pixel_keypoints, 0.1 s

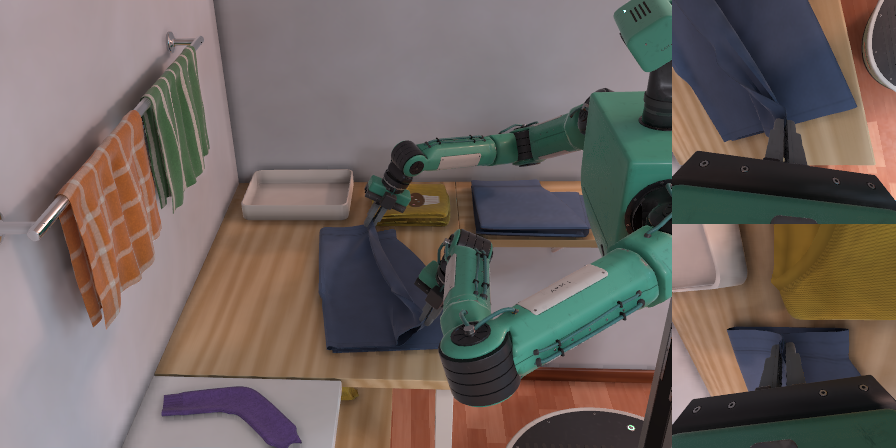R 91 -3 1912, -44 77 46, 90 38 22, 6. L 190 195 1513, -29 68 67, 75 60 -29, 3. Base. Camera 1807, -6 -86 -51

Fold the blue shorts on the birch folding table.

R558446502530495501541503502 L621594504600649505593642504 B500500500
